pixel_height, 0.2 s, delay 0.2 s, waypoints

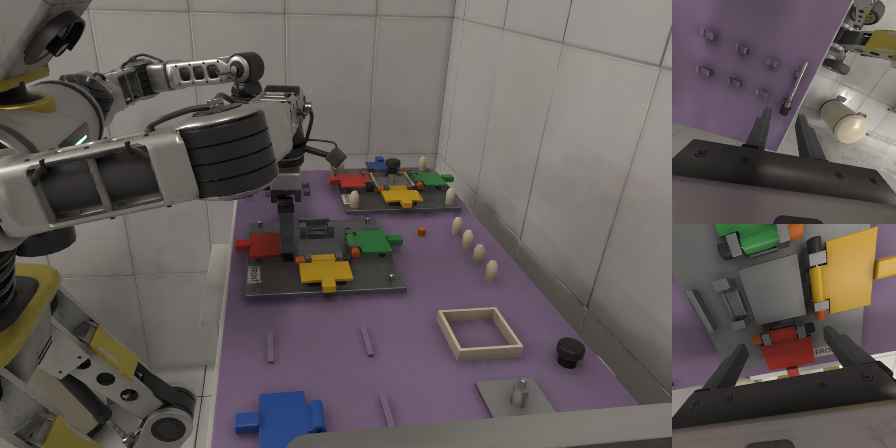R -75 391 767, 0 100 0, 13 0 -99, 105. L -185 391 1090, 0 100 -4, -96 -2 -29, 34. Base. Camera 461, 1 44 90, 100 -3 0

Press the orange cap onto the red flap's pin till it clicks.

R284228070 L247161070504516500500 B500500500
